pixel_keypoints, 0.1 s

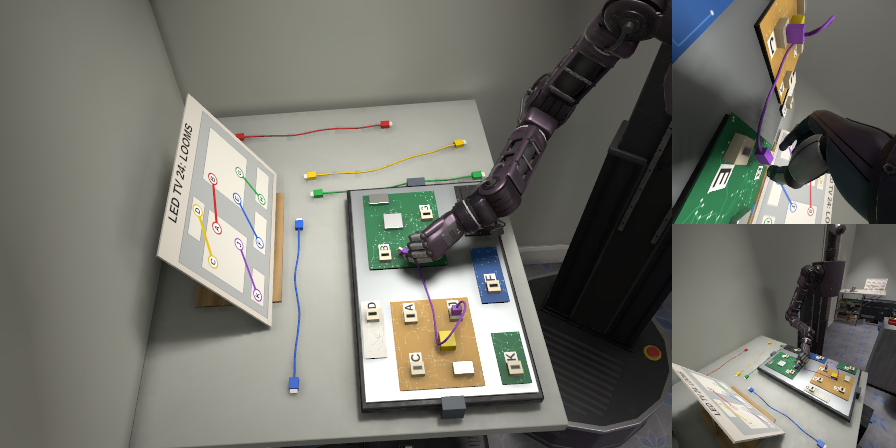R 150 49 1176, -67 14 73, -45 70 -55, 14, tips 13 21 104, 13 57 105, 6 36 63, -8 34 56, -18 33 50. Base. Camera 1040, -6 -62 -78

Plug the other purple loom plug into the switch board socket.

R622533513576536510570550513t500500500i499500500m500500499r500500500l500500500 B500500500
